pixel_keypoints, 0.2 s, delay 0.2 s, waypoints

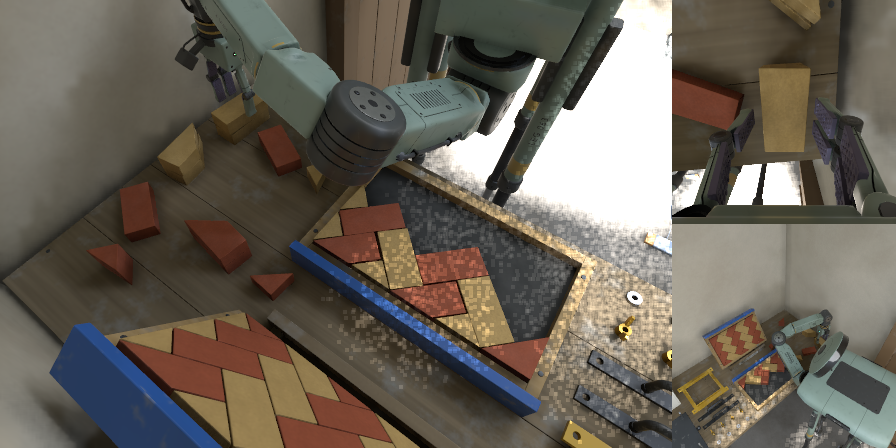R -193 -245 787, 1 53 85, -73 -57 37, 64. Base. Camera 1454, -1 -54 -84

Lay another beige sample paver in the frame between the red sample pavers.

R387232507415330506388300506 B500500500
